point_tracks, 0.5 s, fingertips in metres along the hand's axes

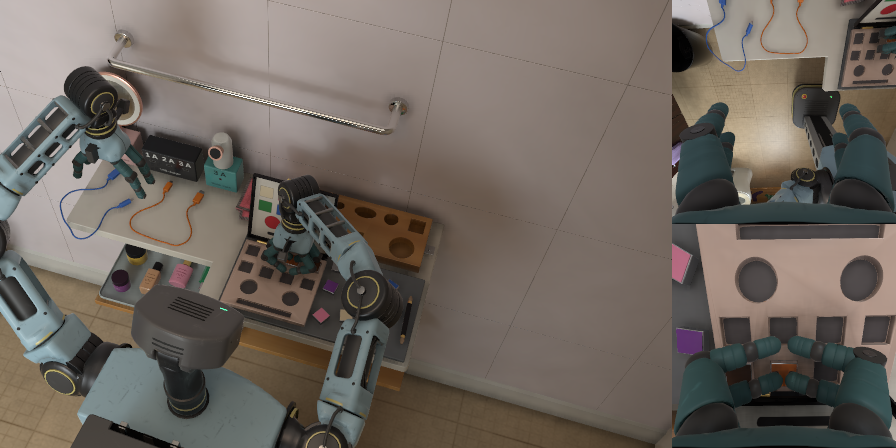R -102 102 1775, -12 74 66, -96 -26 12, 5, tips 19 -10 109, 19 11 109, -19 9 104, -19 -9 104. L -421 -92 1520, -5 58 81, 94 29 -15, 112, tips 19 66 131, 19 -66 131, -19 -66 131, -19 66 131. Base. Camera 1525, 6 -58 -81
0: (293.7, 229.0, 1.696)
1: (294.3, 270.5, 1.774)
2: (283.6, 267.4, 1.777)
3 thumb: (0.019, -0.010, 0.109)
4 index: (0.019, 0.011, 0.109)
5 middle: (-0.019, 0.009, 0.104)
6 ring: (-0.019, -0.009, 0.104)
10: (101.0, 132.0, 1.422)
11: (144.1, 184.6, 1.510)
12: (81.3, 164.8, 1.529)
13 thumb: (0.019, 0.066, 0.131)
14 index: (0.019, -0.066, 0.131)
15 middle: (-0.019, -0.066, 0.131)
16 ring: (-0.019, 0.066, 0.131)
base: (0.000, 0.000, 0.000)

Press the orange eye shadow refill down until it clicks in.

0: (297.0, 225.0, 1.690)
1: (297.5, 267.9, 1.765)
2: (286.6, 265.2, 1.767)
4 index: (0.019, 0.011, 0.110)
5 middle: (-0.019, 0.014, 0.115)
6 ring: (-0.019, -0.013, 0.115)
10: (102.2, 130.6, 1.426)
11: (145.1, 183.3, 1.513)
12: (82.4, 163.5, 1.532)
